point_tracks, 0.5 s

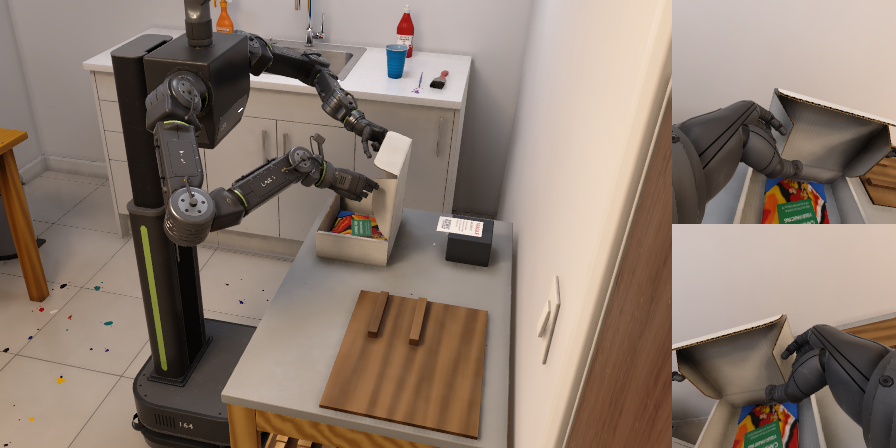R 73 -97 1588, 46 11 88, 83 30 -47, 27, tips 12 12 104, 13 66 105, 5 37 62, -8 34 55, -18 33 50. L 116 -187 1740, 9 90 -44, -99 4 -11, 26, tips 12 -12 104, 14 -66 105, 6 -37 62, -8 -34 55, -18 -32 50. Base. Camera 1763, 2 -86 -51
0: (343.2, 174.6, 1.482)
1: (356.9, 180.8, 1.599)
2: (373.3, 186.1, 1.577)
3: (0.012, 0.012, 0.104)
4: (0.013, 0.066, 0.105)
5: (0.005, 0.037, 0.062)
6: (-0.008, 0.034, 0.055)
7: (-0.018, 0.033, 0.050)
10: (373.2, 116.3, 1.793)
11: (369.8, 153.4, 1.738)
12: (386.8, 152.9, 1.743)
13: (0.012, -0.012, 0.104)
14: (0.014, -0.066, 0.105)
15: (0.006, -0.037, 0.062)
16: (-0.008, -0.034, 0.055)
17: (-0.018, -0.032, 0.050)
base: (0.000, 0.000, 0.000)

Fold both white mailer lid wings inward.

0: (343.1, 175.4, 1.467)
1: (353.9, 183.8, 1.585)
2: (370.5, 188.4, 1.566)
4: (0.013, 0.063, 0.106)
7: (-0.017, 0.033, 0.049)
10: (375.2, 112.6, 1.801)
11: (369.4, 150.6, 1.753)
12: (386.2, 150.5, 1.756)
13: (0.013, -0.012, 0.105)
14: (0.013, -0.065, 0.106)
16: (-0.008, -0.034, 0.054)
